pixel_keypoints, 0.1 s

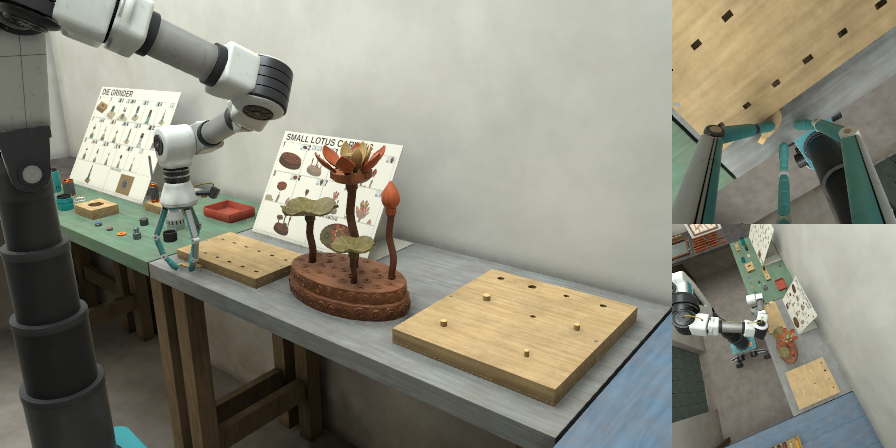R -358 96 1453, 3 96 28, -33 28 -90, 33, tips 0 -22 199, 21 12 200, -20 12 199. Base. Camera 543, -4 -95 -31

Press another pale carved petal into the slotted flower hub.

R342490496354557498340569493t500499501i500500500m500500500 B500500500
